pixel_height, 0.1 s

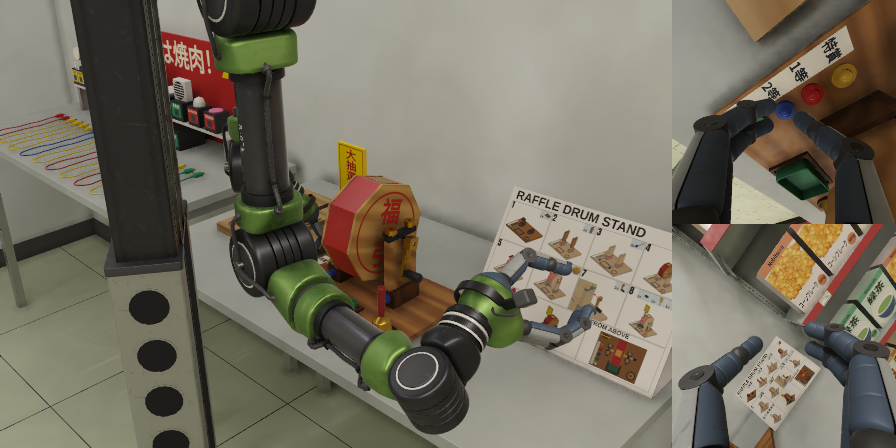R 275 485 811, 92 4 39, 24 71 -66, 42, tips 0 -30 145, 12 29 147, -12 29 147. L -103 838 1609, 4 100 -6, 100 -4 7, 18, tips 0 18 145, 12 -16 146, -12 -18 146. Base. Camera 905, -1 43 90, 100 3 0

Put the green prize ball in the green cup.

R569291420500500500499t500500500i500500500m500501500 L293240079499501503502t500501500i500499500m500500500 B500500500
